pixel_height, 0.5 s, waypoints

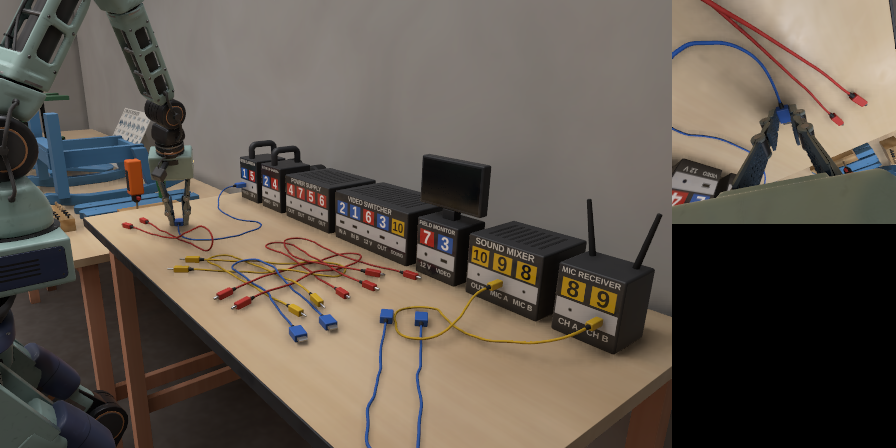R -392 385 1289, -6 95 30, -98 0 -20, 20. Base. Camera 415, 0 30 95, 100 0 0

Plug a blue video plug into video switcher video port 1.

R196192097500519500480 B500500500
